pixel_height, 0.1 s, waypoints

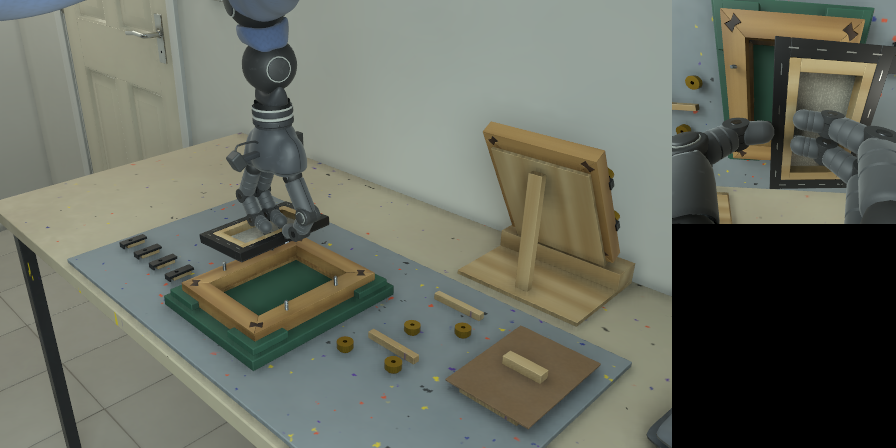R -93 482 950, 1 100 0, -68 1 73, 17, tips 0 -22 158, 15 18 160, -15 18 160. Base. Camera 614, -1 44 90, 100 1 0

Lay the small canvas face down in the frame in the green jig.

R296264095500501502485t500505498i500496498m500493496 B500500500
